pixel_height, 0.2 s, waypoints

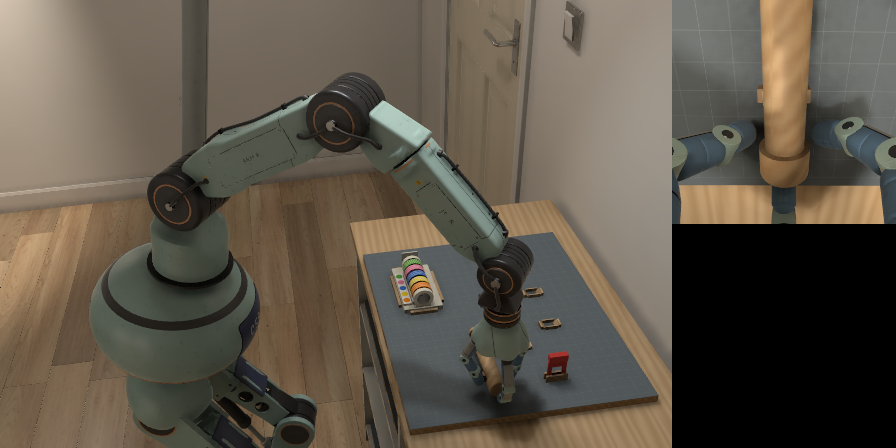R 225 995 989, 0 100 1, 93 0 -38, 44, tips 0 -30 147, 26 15 147, -26 15 147. Base. Camera 1041, -3 55 84, 100 6 0

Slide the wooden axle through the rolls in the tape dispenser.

R496382045500500500486t500507500i493496500m507496500 B500500500
